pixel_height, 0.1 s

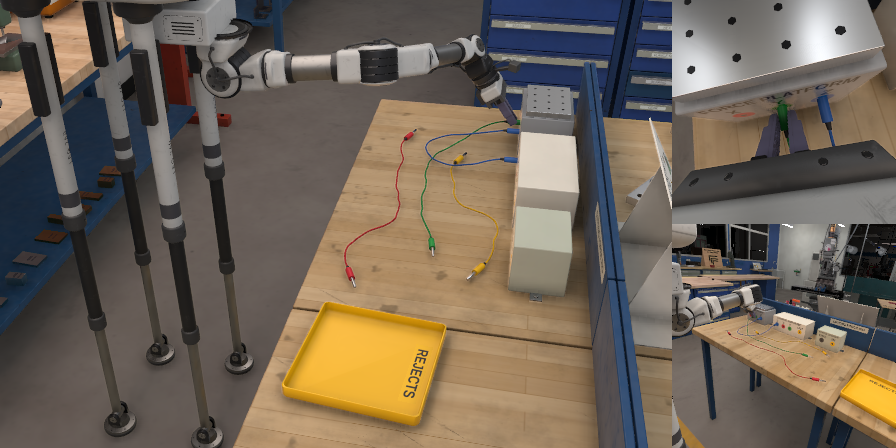R 459 912 1884, 56 82 -13, -22 -1 -98, 12. Base. Camera 971, -1 55 83, 100 1 0

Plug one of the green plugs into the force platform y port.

R510118059501500501524 B500500500
